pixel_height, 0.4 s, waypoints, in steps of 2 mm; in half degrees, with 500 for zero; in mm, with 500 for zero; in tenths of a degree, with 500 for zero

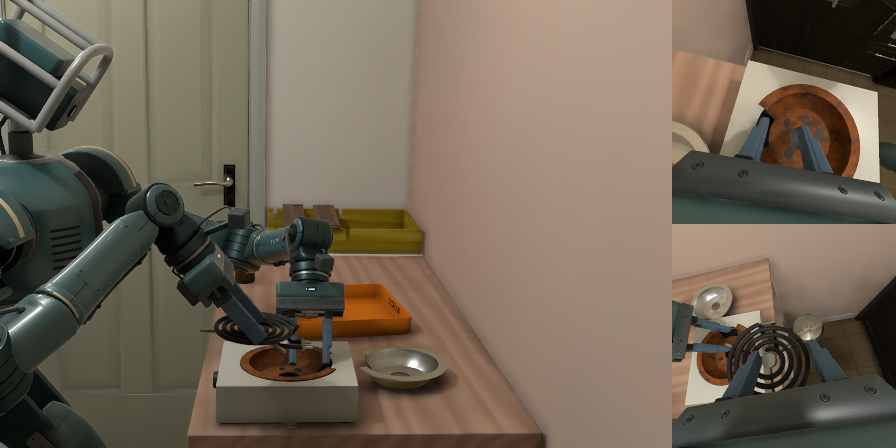R -101 386 1106, 64 77 7, 12 -1 -99, 64. L -29 496 1271, 3 82 -57, -100 -1 -6, 41. Base. Camera 1332, 1 21 98, 100 -3 0

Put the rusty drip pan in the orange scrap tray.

R254323473500500500490 L308368408 B500500500
